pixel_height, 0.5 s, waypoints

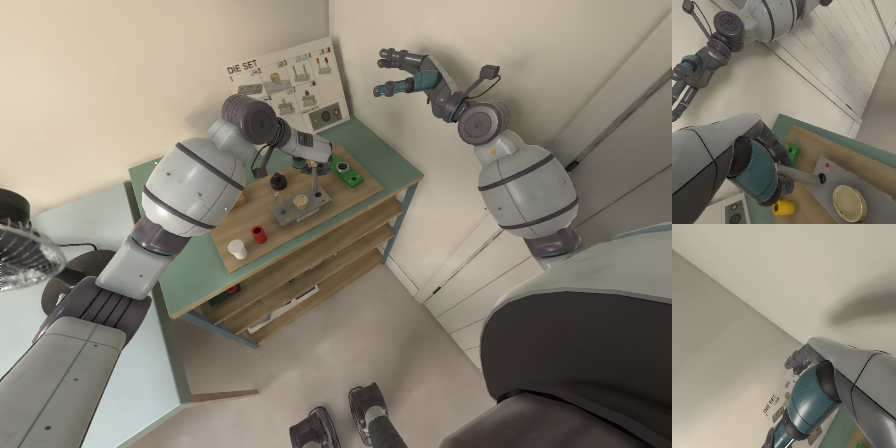R 111 288 607, -98 1 18, 18 -5 98, 119, tips 21 -14 152, 30 130 154, 6 130 155. L -63 505 515, -5 93 36, -99 1 -16, 8, tips 22 -41 152, 31 -74 155, 6 -65 153. Base. Camera 653, 0 84 54, 100 0 0

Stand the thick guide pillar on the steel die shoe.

R382072366500500500500t500500500m500500500 L315171140500501499492t502481494i499516494m500505497 B500500500
